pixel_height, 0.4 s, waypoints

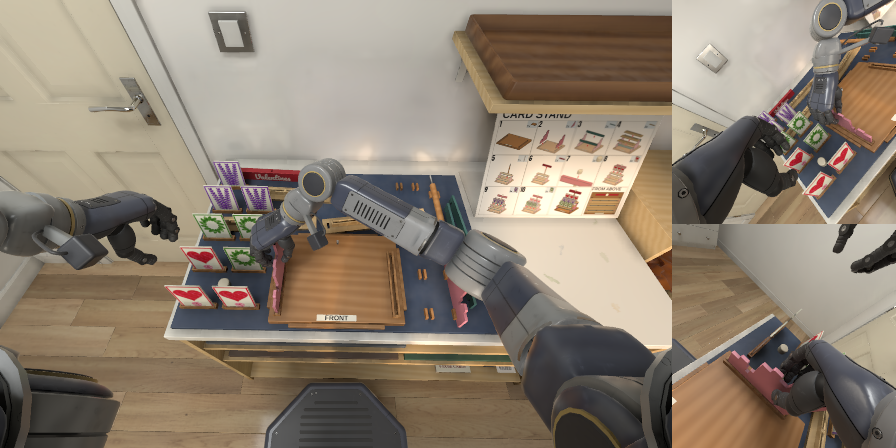R -133 568 307, -1 100 -4, -98 -2 -21, 18, tips 15 30 125, 21 63 125, 4 63 125, -13 64 121, -28 66 109. L -288 403 242, 0 100 0, -32 0 -95, 30, tips 15 -24 124, 21 -69 125, 4 -69 125, -12 -70 122, -28 -72 109. Base. Head 0 54. Camera 682, 0 81 58, 100 0 0

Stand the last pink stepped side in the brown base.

R273244177500500500504t500498500i500502500m500502500r501502500l500502500 L158245280500500500499t500500500i500501500m500500500r500500500l500500500 B500500500
